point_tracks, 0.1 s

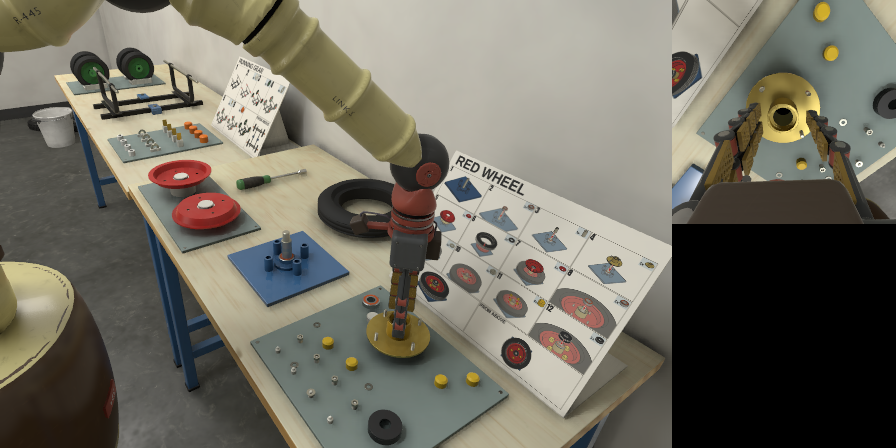R 110 152 795, -2 86 51, -20 50 -84, 58. Base. Camera 612, 3 -86 -52
0: (406.8, 254.4, 0.733)
1: (401.4, 297.6, 0.828)
2: (397.7, 328.0, 0.762)
base: (0.000, 0.000, 0.000)

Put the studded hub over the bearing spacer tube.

0: (406.5, 257.7, 0.737)
1: (401.1, 300.3, 0.832)
2: (397.4, 330.8, 0.766)
